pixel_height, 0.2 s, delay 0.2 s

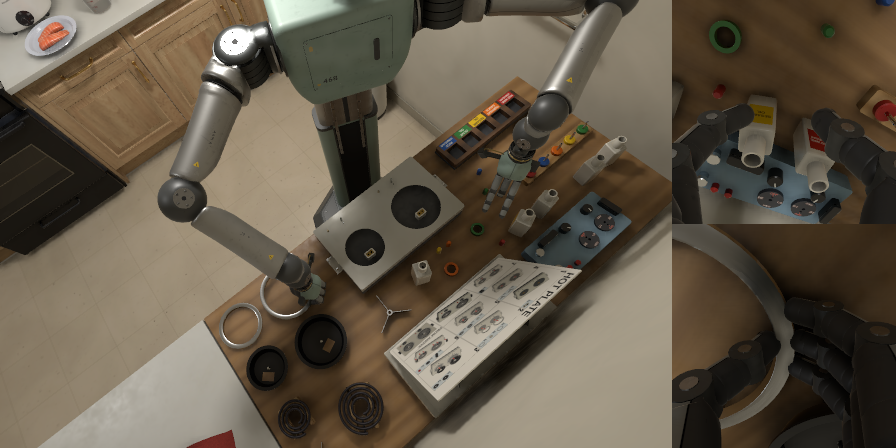R -236 1187 281, -2 100 0, 99 2 -13, 5, tips 0 -11 144, 23 9 146, 0 12 146, -23 9 146. L 344 1019 542, 0 100 0, 44 0 90, 38, tips 0 28 145, 23 -104 128, 0 -28 147, -23 -104 128. Base. Camera 1204, -12 91 40, 99 13 0

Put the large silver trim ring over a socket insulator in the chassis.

R310293020500500500495t500528483i500484493m500483493r500484492 L503182185500500500533t500519500i500539517m500483500r500539517 B500500500
